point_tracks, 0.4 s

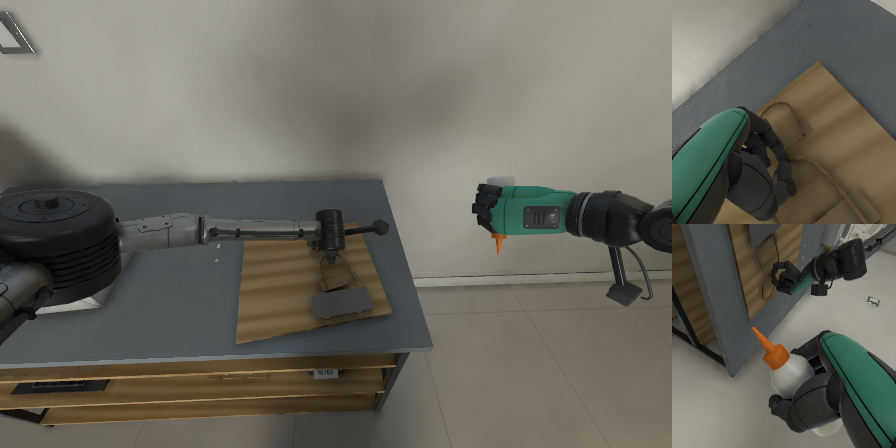R 289 -30 477, 10 -30 95, -98 14 15, 4, tips 15 33 123, 21 54 124, 4 49 123, -12 51 121, -28 63 108. L -16 83 651, -1 73 68, 19 67 -72, 0, tips 18 -39 106, 19 -54 108, 6 -44 67, -10 -40 60, -21 -40 54. Base. Head 0 34. Camera 525, 0 -73 -68
0: (529.3, 227.2, 0.363)
1: (496.2, 206.2, 0.475)
2: (482.5, 208.1, 0.478)
3: (0.015, 0.033, 0.123)
4: (0.021, 0.054, 0.124)
5: (0.004, 0.049, 0.123)
6: (-0.012, 0.051, 0.121)
7: (-0.028, 0.063, 0.108)
10: (328.2, 220.8, 0.570)
11: (329.3, 258.5, 0.644)
12: (328.0, 252.6, 0.659)
13: (0.018, -0.039, 0.106)
14: (0.019, -0.054, 0.108)
15: (0.006, -0.044, 0.067)
16: (-0.010, -0.040, 0.060)
17: (-0.021, -0.040, 0.054)
base: (0.000, 0.000, 0.000)
head: (-0.002, 0.593)

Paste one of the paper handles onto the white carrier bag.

0: (529.4, 227.1, 0.362)
1: (495.1, 206.4, 0.475)
2: (483.7, 207.9, 0.478)
3: (0.015, 0.046, 0.120)
4: (0.021, 0.048, 0.122)
5: (0.004, 0.050, 0.123)
6: (-0.013, 0.050, 0.121)
7: (-0.027, 0.061, 0.108)
10: (328.2, 216.0, 0.560)
11: (329.3, 254.9, 0.634)
12: (328.0, 248.8, 0.649)
13: (0.018, -0.042, 0.105)
14: (0.020, -0.050, 0.106)
15: (0.007, -0.045, 0.064)
16: (-0.010, -0.041, 0.058)
17: (-0.022, -0.041, 0.052)
